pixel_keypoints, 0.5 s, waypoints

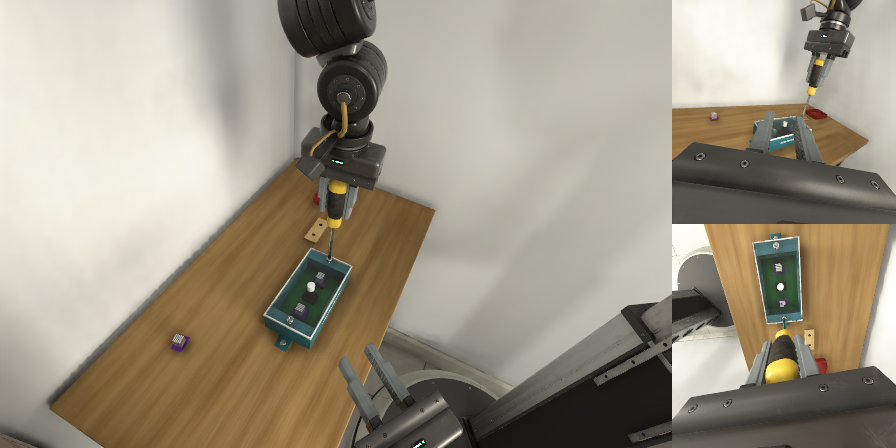R 0 -28 563, -10 67 73, -94 -30 15, 29. L 30 172 435, -49 -67 56, 87 -30 39, 28. Camera 1326, 10 -67 -73

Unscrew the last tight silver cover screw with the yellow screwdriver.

R510380503505468519497477487 L582852501
